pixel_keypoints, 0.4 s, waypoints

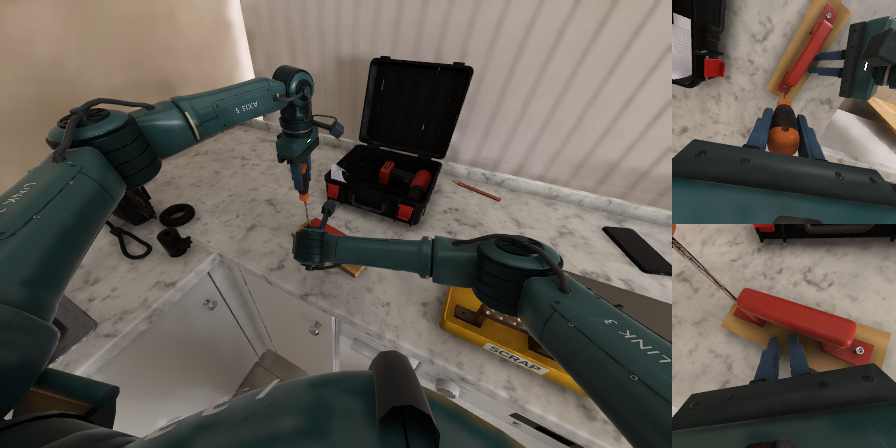R -34 58 648, 5 8 100, 100 7 -5, 14. L -82 -106 598, -1 72 69, -37 64 -67, 32. Base. Head 11 43. Camera 517, 0 -73 -68

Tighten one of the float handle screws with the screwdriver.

R481533507481533505491533506 L460363506462436531470433480 B500500500
